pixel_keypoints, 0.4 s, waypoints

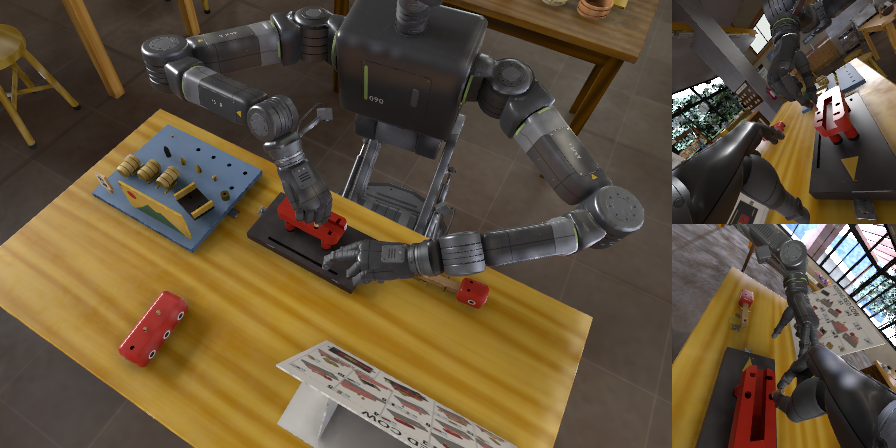R -39 -13 953, 1 61 79, 58 64 -50, 0, tips 15 37 124, 17 56 125, 6 45 63, -10 42 56, -22 42 51. L 38 91 923, -44 45 78, 89 33 32, 96, tips 15 12 123, 23 -106 124, 6 -106 125, -10 -40 66, -21 -39 60. Base. Camera 900, 1 -55 -83

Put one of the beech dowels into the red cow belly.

R476429500t502510497i501490496m500500500r500501499l501499501 L550530500543580500492554500t500500500i499500500m500500500r500500500l500500500 B500500500
